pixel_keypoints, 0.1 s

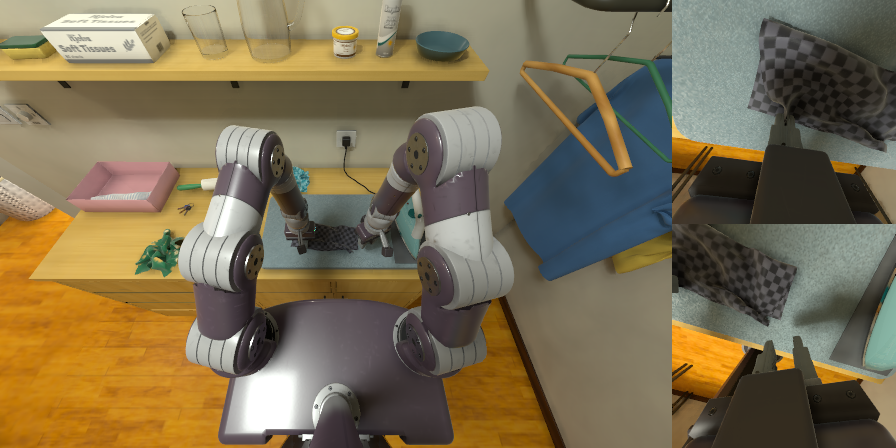R 101 60 751, -9 46 88, 89 -36 28, 26. L -117 74 821, 0 54 84, 100 0 0, 2. Base. Head 0 57. Camera 1672, 0 -54 -84

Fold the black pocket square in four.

R537505507521531506532521510 L463503500469529500466529500 B500500500
